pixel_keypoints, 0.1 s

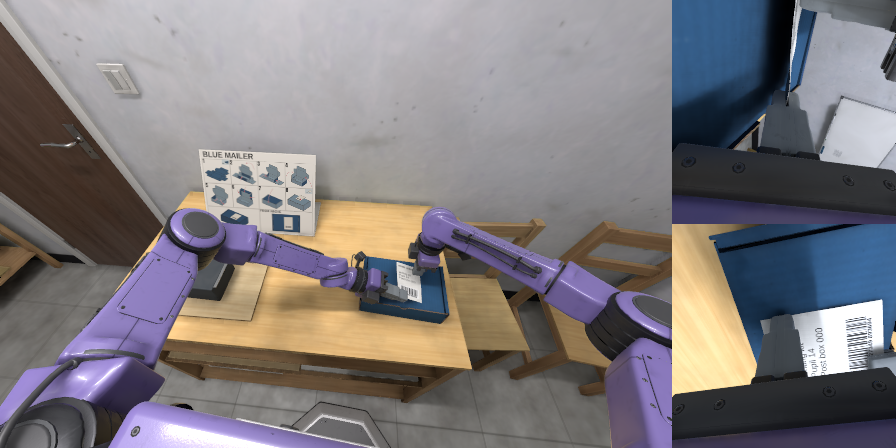R 247 142 736, 0 67 74, -15 74 -66, 0. L 183 199 679, 91 36 21, 38 -54 -75, 1. Base. Head 9 48. Camera 733, 0 -67 -74

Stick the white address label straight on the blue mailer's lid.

R590536510579564512580577505 L526585500568602492561608508 B500500500
